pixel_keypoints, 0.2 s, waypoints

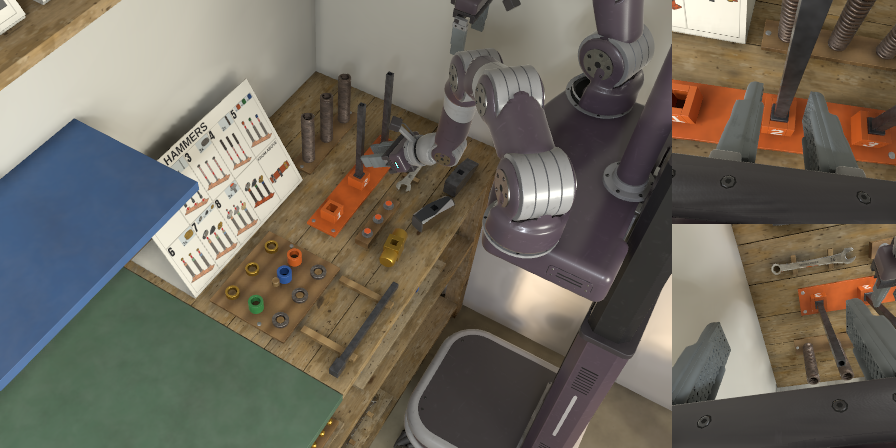R 287 -407 1673, -1 62 78, -53 66 -53, 94. L 86 -162 1811, -70 1 71, 54 -64 54, 34. Base. Camera 1452, 1 -62 -79

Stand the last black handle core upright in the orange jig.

R638152500641200500618242500 L580405484546411485533426481 B500500500
